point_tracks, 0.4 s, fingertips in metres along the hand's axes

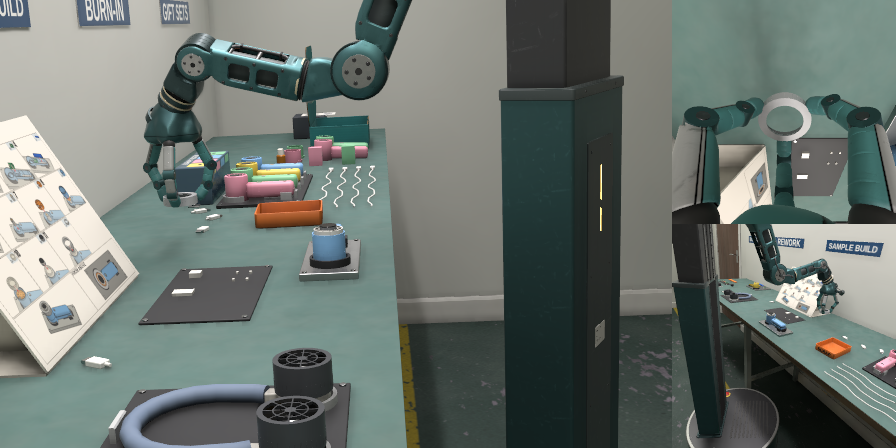R -270 -51 1576, 6 97 22, 84 7 -53, 52, tips 0 -33 152, 30 17 152, -30 17 152. Base. Camera 379, -5 -98 -21
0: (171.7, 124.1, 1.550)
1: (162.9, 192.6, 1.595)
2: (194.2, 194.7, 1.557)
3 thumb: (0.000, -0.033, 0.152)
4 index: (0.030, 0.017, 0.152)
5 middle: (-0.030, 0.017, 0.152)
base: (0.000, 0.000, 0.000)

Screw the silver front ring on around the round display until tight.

0: (171.9, 123.9, 1.550)
1: (166.2, 192.7, 1.591)
2: (191.0, 194.4, 1.561)
3 thumb: (0.000, -0.021, 0.148)
4 index: (0.012, 0.007, 0.145)
5 middle: (-0.012, 0.006, 0.145)
base: (-0.112, 0.000, 0.000)
